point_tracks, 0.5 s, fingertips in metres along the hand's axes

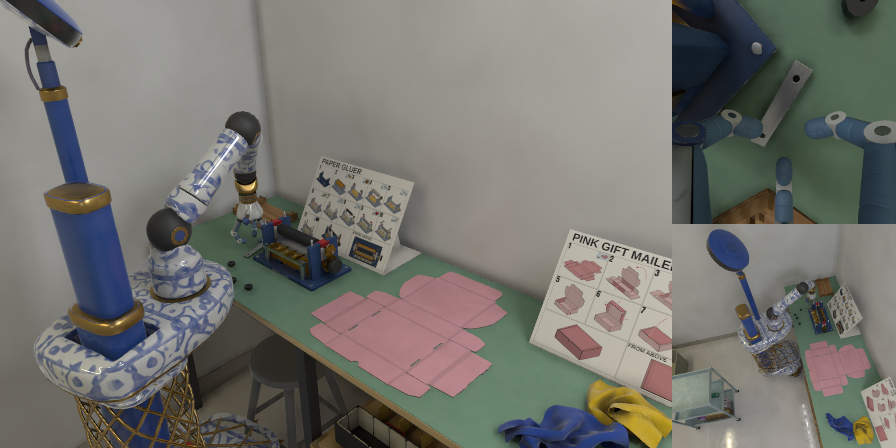R -285 57 1983, 5 90 42, -87 -17 47, 45, tips 0 -31 133, 26 15 133, -26 15 133. Base. Camera 915, -6 -90 -43
0: (248.4, 207.8, 1.933)
1: (259.9, 241.4, 1.968)
2: (244.8, 237.9, 1.999)
3 thumb: (0.000, -0.031, 0.133)
4 index: (0.026, 0.015, 0.133)
5 middle: (-0.026, 0.015, 0.133)
base: (0.000, 0.000, 0.000)

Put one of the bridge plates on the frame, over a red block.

0: (250.4, 215.7, 1.942)
1: (261.9, 249.1, 1.977)
2: (246.7, 245.4, 2.009)
4 index: (0.026, 0.016, 0.133)
5 middle: (-0.026, 0.016, 0.133)
